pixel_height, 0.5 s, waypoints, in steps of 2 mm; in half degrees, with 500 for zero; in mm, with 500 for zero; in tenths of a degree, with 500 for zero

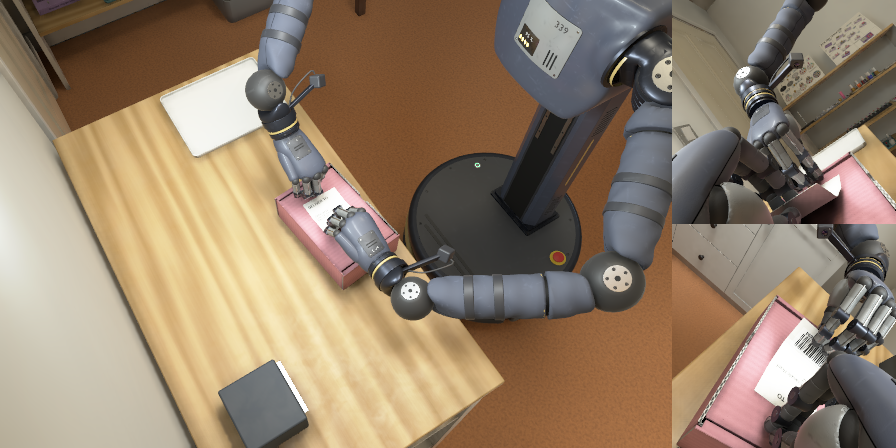R -56 1028 643, 2 100 -2, 60 -3 -80, 0, tips 13 42 123, 22 48 125, 4 52 124, -12 51 121, -27 53 110. L 9 1005 545, -41 71 58, 41 71 -57, 0, tips 14 -38 122, 20 -51 124, 4 -53 124, -12 -50 121, -28 -52 110. Base. Camera 1891, -1 88 47, 100 1 0

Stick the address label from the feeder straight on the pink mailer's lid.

R313186428500500499500t502509498i499497499m500499500r500500500l500500500 L342213451495500497500t502494499i500504499m500503500r500502500l500502500 B500500500
